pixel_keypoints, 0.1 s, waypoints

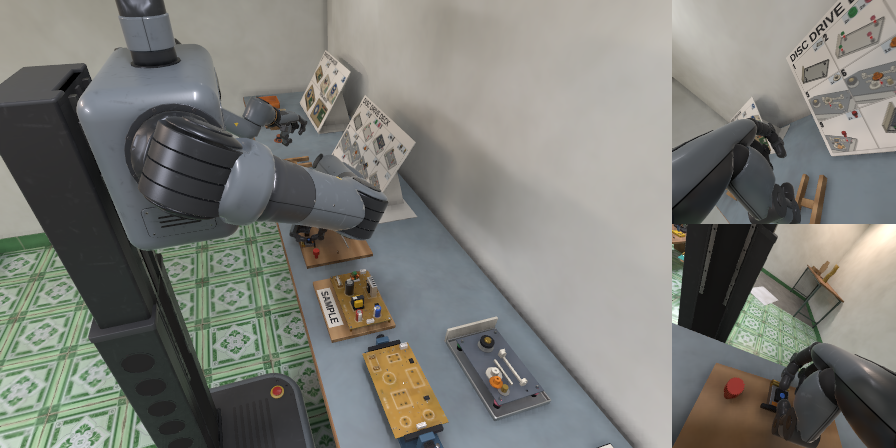R -80 46 1102, -2 80 60, -100 -7 5, 4, tips 17 31 108, 25 59 110, 6 44 74, -13 40 66. L -147 -306 1359, 11 56 82, -53 73 -43, 20, tips 17 -21 108, 26 -71 109, 6 -44 74, -13 -40 66. Base. Camera 714, 0 -80 -60

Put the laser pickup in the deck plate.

R470471500475523501469522500t501503499i500496497m500500497r500501498 L451330501454377498462364502t500500500m500500500r500500500 B500500500
